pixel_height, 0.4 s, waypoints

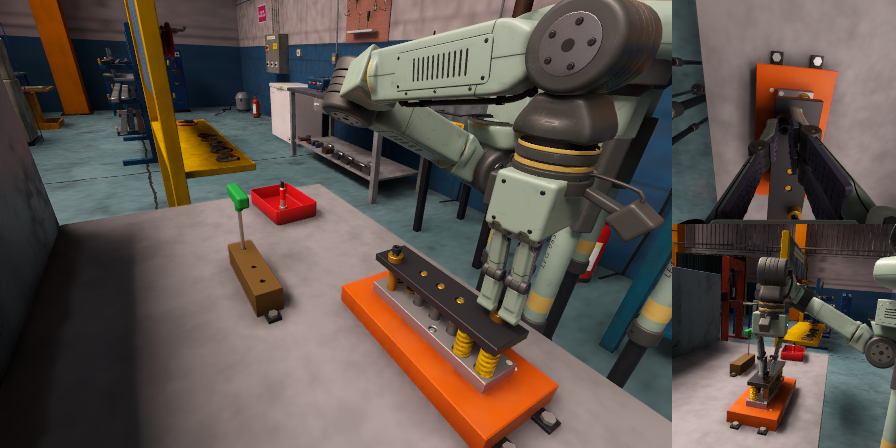R 198 231 289, 0 100 0, -82 0 -57, 10. Base. Camera 364, 1 45 89, 100 -3 0

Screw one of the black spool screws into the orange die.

R506297133500604499490 B500500500
